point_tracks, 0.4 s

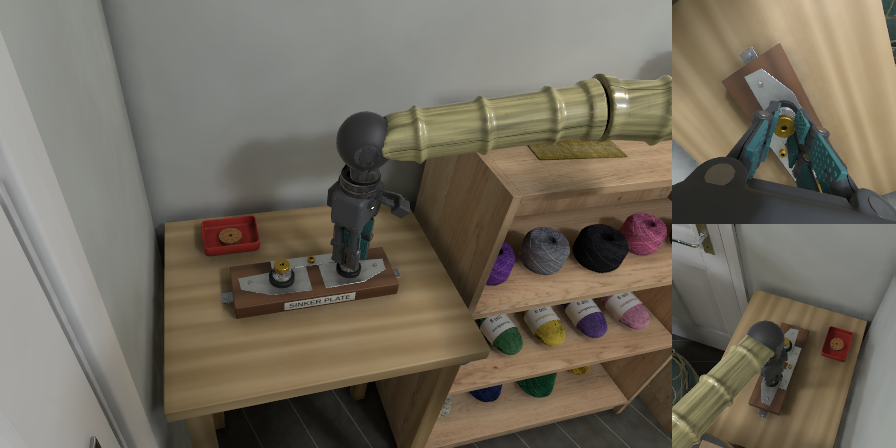R 26 50 866, -8 75 66, -53 53 -66, 21. Base. Camera 1512, 7 -75 -66
0: (356.6, 199.0, 0.787)
1: (355.2, 244.6, 0.880)
2: (343.6, 257.8, 0.853)
base: (0.000, 0.000, 0.000)

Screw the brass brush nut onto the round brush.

0: (356.4, 199.5, 0.788)
1: (358.1, 250.9, 0.870)
2: (340.9, 252.1, 0.865)
